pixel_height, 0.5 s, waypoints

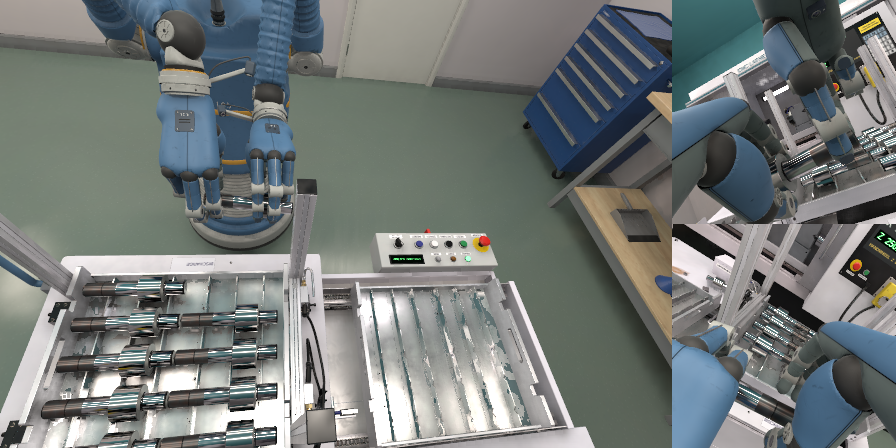R -179 615 461, 4 100 -5, 9 -5 -100, 56, tips 27 33 198, 37 115 199, 7 116 199, -17 53 108. L -79 654 472, 3 71 -70, -23 69 69, 45, tips 24 -52 199, 39 -121 203, 7 -125 204, -18 -54 157. Camera 908, 13 82 55, 99 -16 0

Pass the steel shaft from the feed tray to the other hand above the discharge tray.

R233203264500501500499t500499500i501500500r500500500 L260205259500499500484t507473492i499512498m499512497r499493506
